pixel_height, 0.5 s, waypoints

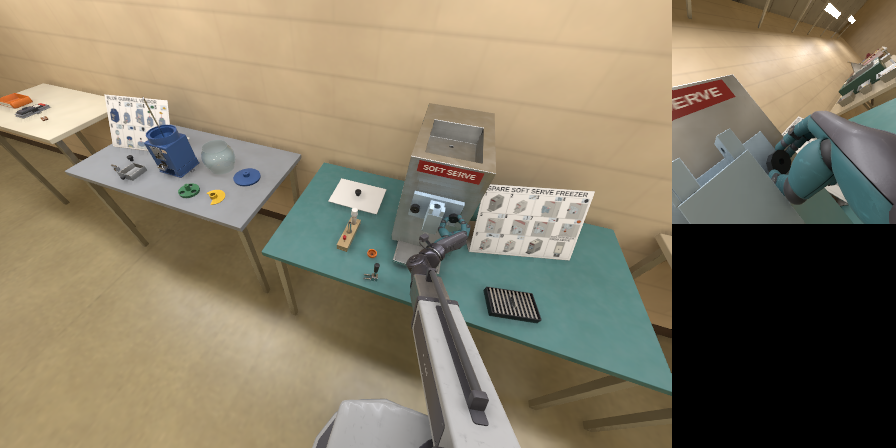R 416 692 632, 23 3 97, 94 -26 -21, 26, tips 16 27 121, 24 67 123, 7 68 122, -8 29 69, -16 30 59. Base. Head 21 48. Camera 961, 0 75 66, 100 0 0

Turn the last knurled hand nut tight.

R453219269538500601485t500516495i498491498m499492497r500500494l500501498 B500500500
